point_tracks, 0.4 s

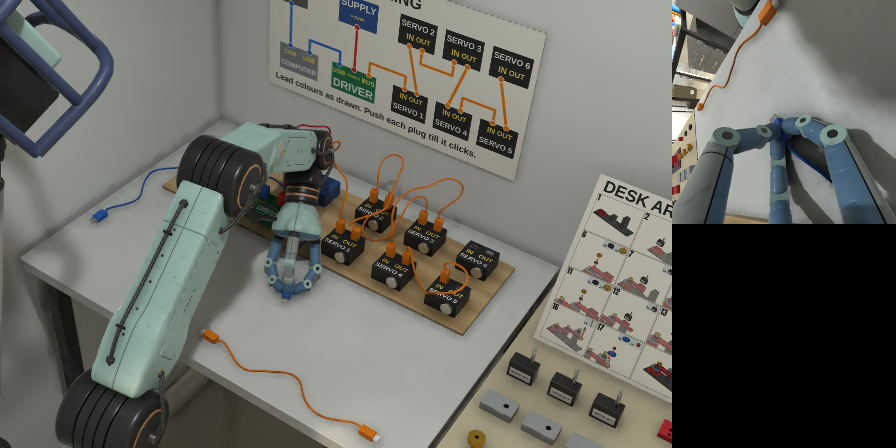R -83 112 1647, -13 98 -12, 5 13 99, 10, tips 0 -13 143, 13 -2 144, -12 -2 143. Base. Camera 1152, 5 -77 -64
0: (297.6, 219.9, 1.662)
1: (287.5, 286.0, 1.632)
2: (289.2, 287.0, 1.662)
3: (0.000, -0.013, 0.143)
4: (0.013, -0.002, 0.144)
5: (-0.012, -0.002, 0.143)
base: (0.000, 0.000, 0.000)

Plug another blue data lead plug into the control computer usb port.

0: (297.5, 221.6, 1.663)
1: (286.9, 287.5, 1.623)
2: (289.8, 289.1, 1.676)
3: (0.000, -0.026, 0.143)
4: (-0.021, -0.009, 0.119)
5: (0.021, -0.010, 0.118)
